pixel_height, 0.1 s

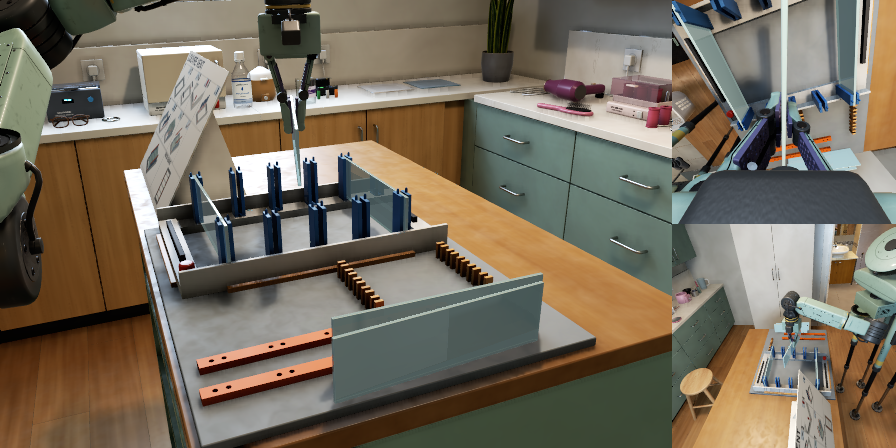R -66 186 887, 0 100 -1, 100 0 10, 4. Base. Camera 405, -1 37 93, 100 3 0

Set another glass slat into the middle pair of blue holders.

R290118213501479501496 B500500500
